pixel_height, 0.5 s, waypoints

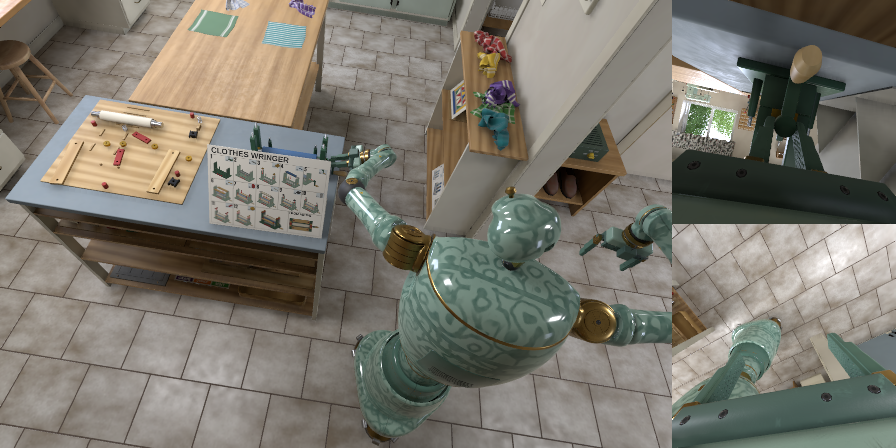R 899 946 528, 1 100 0, 92 0 -39, 110. L 88 1136 1028, -92 36 13, -14 0 -99, 25. Base. Camera 1219, 7 84 54, 100 -9 0

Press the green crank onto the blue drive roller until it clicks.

R602258273 L329161077500500500475 B500500500
